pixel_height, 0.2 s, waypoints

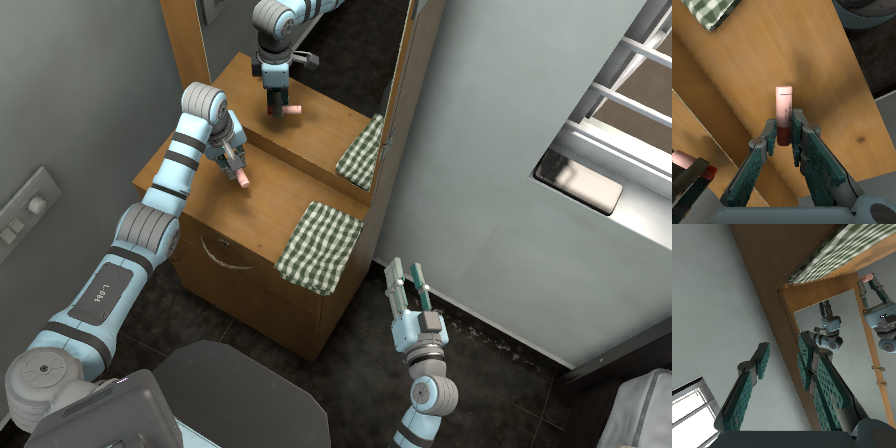R 188 1114 413, -14 14 98, -93 -36 -8, 36. L -144 1159 659, 13 99 6, -87 14 -47, 17. Camera 1226, 5 91 41, 100 -5 0

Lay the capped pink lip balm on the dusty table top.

R405272112 L227167043498497506483
